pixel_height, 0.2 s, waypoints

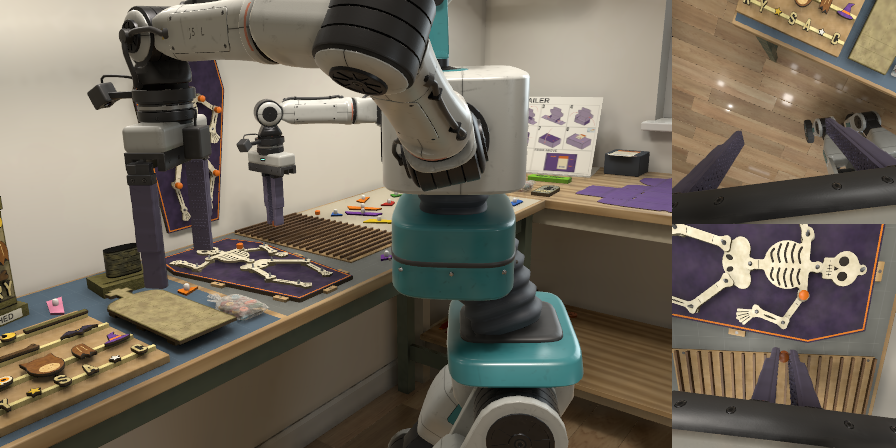R -163 404 1525, 0 100 0, -68 0 73, 15. L -196 240 743, 0 100 0, 18 0 98, 128. Base. Camera 478, -1 27 96, 100 4 0

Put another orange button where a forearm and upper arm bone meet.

R264230054500500500485 L180257237500500500500 B500500500
